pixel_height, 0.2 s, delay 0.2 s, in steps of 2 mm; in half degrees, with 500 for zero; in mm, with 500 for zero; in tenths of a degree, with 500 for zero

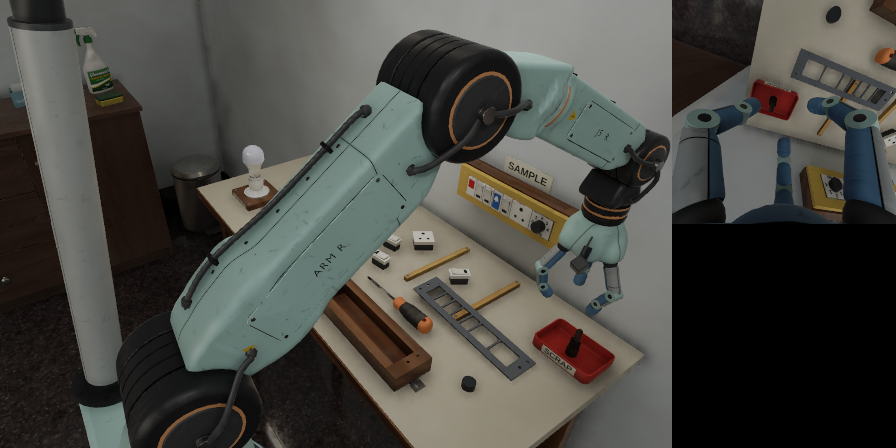R 386 539 588, 0 100 1, -40 -1 92, 61, tips 0 -38 147, 33 19 147, -33 19 146. Base. Camera 1529, 0 57 82, 100 0 0

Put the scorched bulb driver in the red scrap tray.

R570290497500500501501t500500500i500500500m499500500 B500500500
